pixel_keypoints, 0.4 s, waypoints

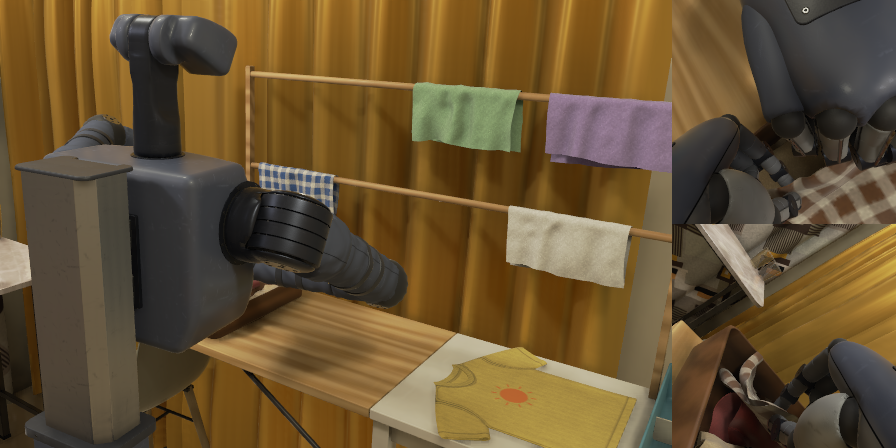R -296 159 1556, -15 66 74, -74 -57 36, 0, tips 15 41 122, 16 57 124, 7 45 63, -10 43 56, -22 41 51. L -253 142 1619, -36 78 51, -74 -57 36, 0, tips 15 -40 123, 17 -56 124, 7 -45 63, -10 -43 56, -22 -42 51. Base. Camera 680, 4 -96 -28

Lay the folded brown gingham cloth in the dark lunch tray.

R380564497383614498377607498t501509496i502489496r500500500l500500500 L416539498399591498405599498t502489496i502511496m500500500r500500500l500500500 B500500500
